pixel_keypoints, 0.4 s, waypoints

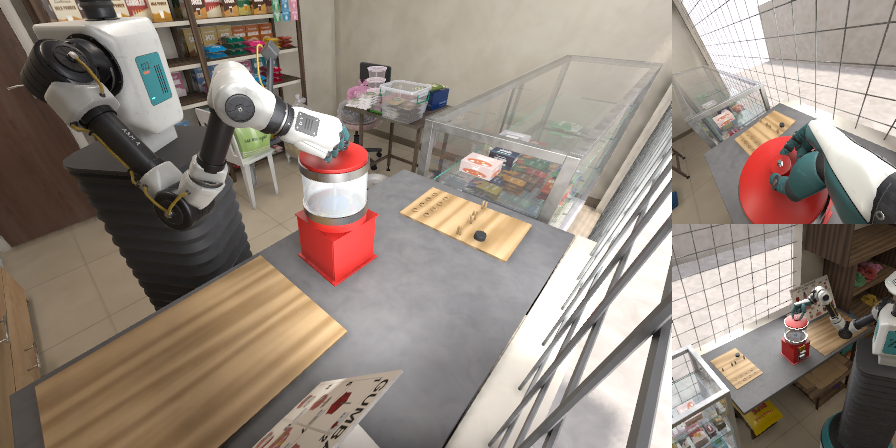R -6 -166 639, 24 14 96, 95 18 -26, 17, tips 15 25 124, 15 68 126, 6 45 63, -10 43 56, -22 41 51. Base. Camera 584, -3 -79 -61

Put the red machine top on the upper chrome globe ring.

R480345504492383500501384506t502518495i503482495m500500500r500500500l500500500 B500500500
